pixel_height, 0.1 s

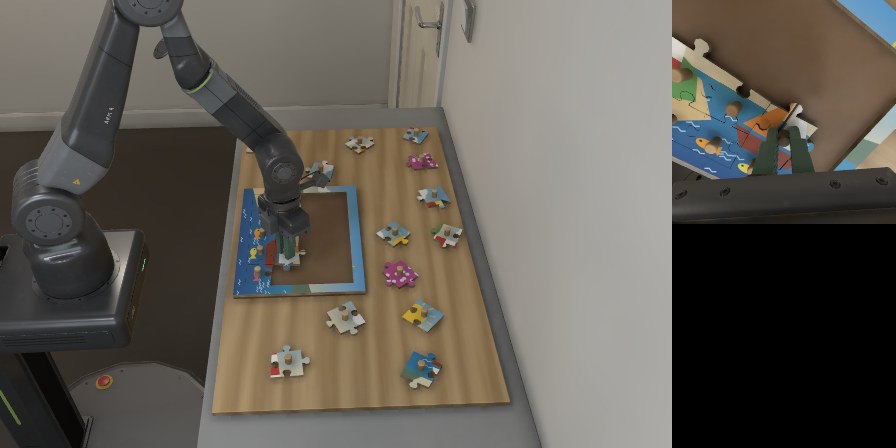R -106 935 950, 0 100 0, 64 1 -77, 12. Base. Camera 975, 0 67 74, 100 1 0

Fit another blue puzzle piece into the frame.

R286250037500500500488 B500500500
